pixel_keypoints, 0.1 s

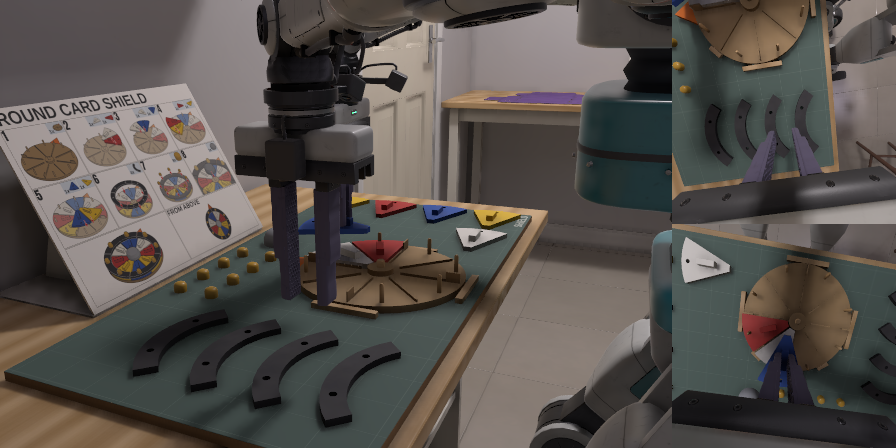R 7 -12 954, 2 96 29, -41 27 -87, 11. L -28 66 664, 2 96 29, 90 10 -42, 30. Base. Camera 359, -2 -96 -29

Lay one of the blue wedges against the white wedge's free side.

R499377473502497473498505474 L467423500 B500500500
